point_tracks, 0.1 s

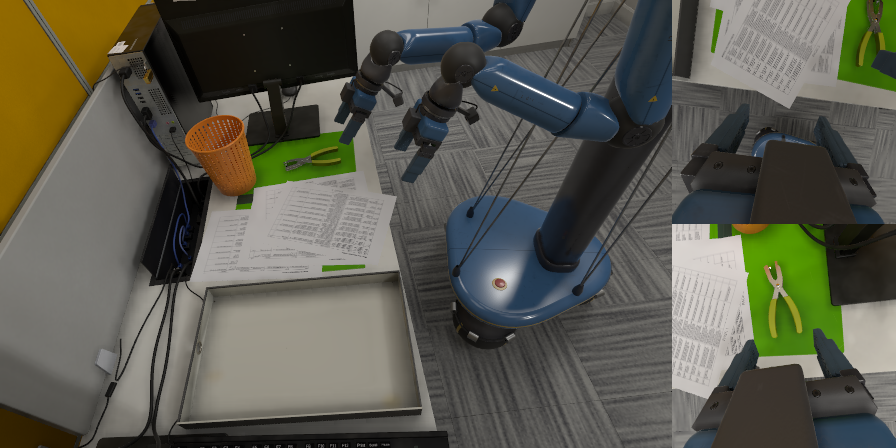R 18 -249 982, -42 63 65, -14 -75 64, 80. L 151 -138 817, -32 62 72, -4 -76 65, 94. Base. Camera 1436, -11 -63 -76
0: (363.8, 88.0, 0.904)
1: (345.0, 139.4, 0.950)
2: (339.3, 116.8, 1.014)
10: (432.2, 113.4, 0.731)
11: (400.6, 142.9, 0.854)
12: (409.0, 177.3, 0.780)
base: (0.000, 0.000, 0.000)

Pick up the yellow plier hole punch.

0: (348.9, 95.5, 0.918)
1: (330.9, 145.8, 0.962)
2: (325.9, 123.2, 1.027)
10: (436.5, 117.9, 0.744)
11: (404.6, 146.3, 0.867)
12: (413.3, 180.4, 0.793)
